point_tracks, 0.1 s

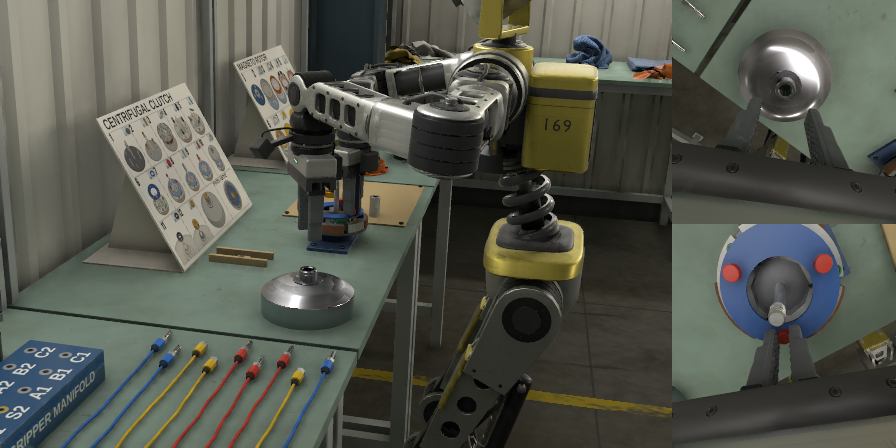R 31 -32 1683, -3 95 31, 58 -23 78, 12. L -41 5 1357, -3 95 31, -30 -30 91, 46. Base. Camera 560, 3 -95 -31
0: (353.7, 144.6, 1.646)
1: (346.6, 207.9, 1.670)
2: (356.1, 204.2, 1.695)
10: (310.6, 150.2, 1.320)
11: (303.0, 219.8, 1.387)
12: (314.6, 232.9, 1.327)
base: (0.000, 0.000, 0.000)

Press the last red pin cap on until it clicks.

0: (353.5, 147.8, 1.647)
1: (348.4, 210.3, 1.676)
2: (354.3, 207.9, 1.692)
10: (310.2, 150.5, 1.320)
11: (302.7, 220.1, 1.387)
12: (314.2, 233.1, 1.327)
